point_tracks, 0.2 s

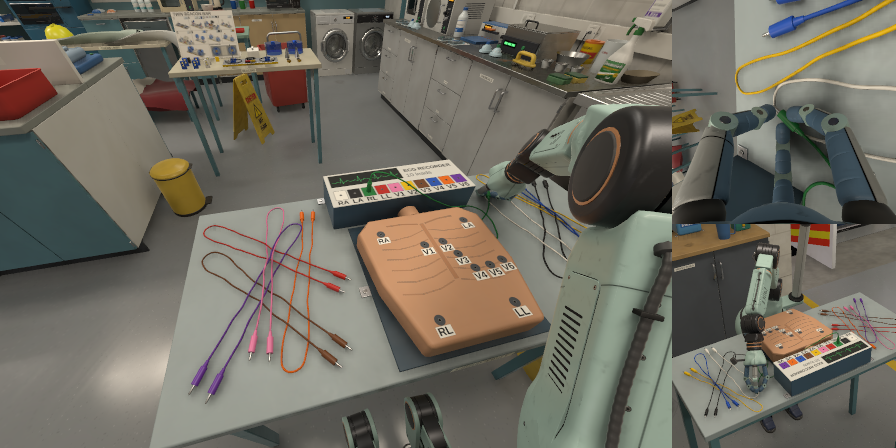R 460 -98 748, 15 18 97, -22 97 -14, 15, tips 0 -20 146, 12 5 146, -12 5 146. Base. Head -13 46. Camera 484, 0 -70 -72
0: (509.6, 176.1, 0.631)
1: (489.1, 184.9, 0.751)
2: (487.6, 195.9, 0.746)
3: (0.000, -0.020, 0.146)
4: (0.012, 0.005, 0.146)
5: (-0.012, 0.005, 0.146)
base: (0.000, 0.000, 0.000)
head: (-0.225, 0.799)

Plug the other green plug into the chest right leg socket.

0: (509.4, 176.4, 0.632)
1: (488.9, 184.8, 0.752)
2: (487.2, 196.7, 0.746)
3: (0.000, -0.019, 0.147)
4: (0.012, 0.008, 0.147)
5: (-0.014, 0.008, 0.148)
head: (-0.223, 0.799)
